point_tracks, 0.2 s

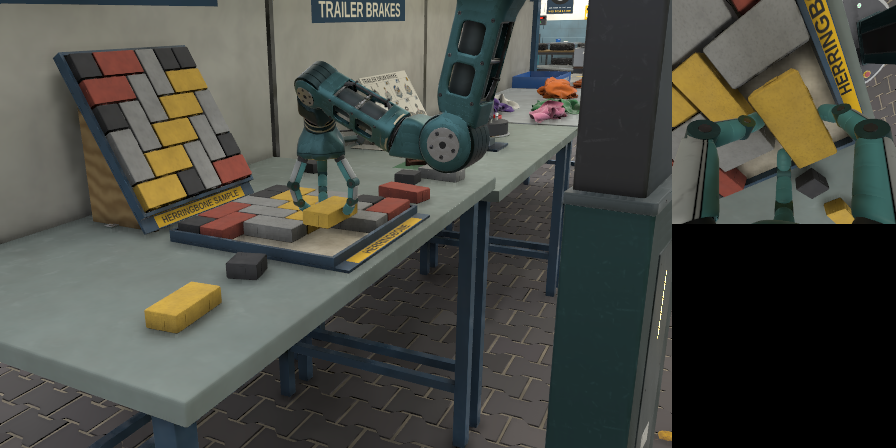R -25 -38 1264, 3 96 29, 1 29 -96, 63, tips 0 -34 150, 45 26 153, -29 17 150. Base. Camera 414, -2 -96 -29
0: (319.8, 141.3, 1.229)
1: (322.1, 197.8, 1.303)
2: (321.7, 209.0, 1.224)
3: (0.000, -0.034, 0.150)
4: (0.045, 0.026, 0.153)
5: (-0.029, 0.017, 0.150)
base: (0.000, 0.000, 0.000)

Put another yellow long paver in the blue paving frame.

0: (321.3, 142.5, 1.237)
1: (323.5, 199.3, 1.304)
2: (323.2, 208.7, 1.239)
3: (0.001, -0.019, 0.145)
4: (0.005, 0.003, 0.138)
5: (-0.004, 0.010, 0.140)
